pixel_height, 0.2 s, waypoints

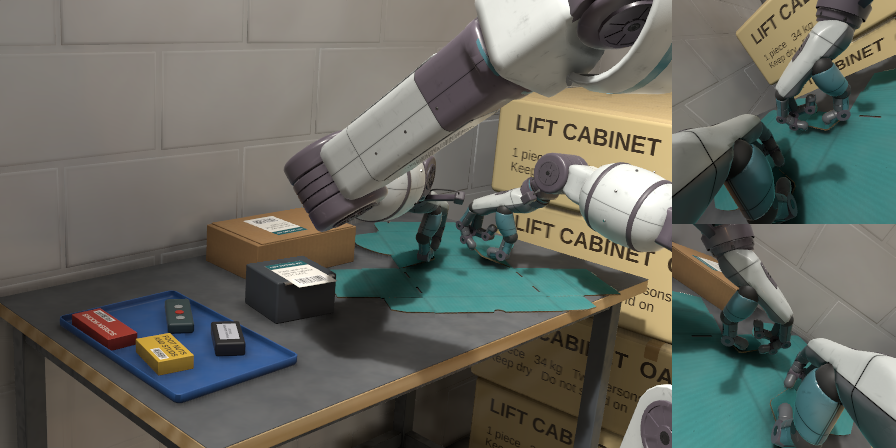R 342 546 1761, -12 99 11, -70 -17 69, 15, tips 23 33 132, 26 81 136, 9 55 89. L 232 548 1739, 6 99 15, -33 16 -93, 10, tips 24 -35 132, 27 -76 134, 9 -54 89. Base. Camera 571, 2 27 96, 100 -6 0

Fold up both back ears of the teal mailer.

R477259010501500500497t501501500i501495498m500500500 L431259010500500500499t500499500i499495501m500500504 B500500500
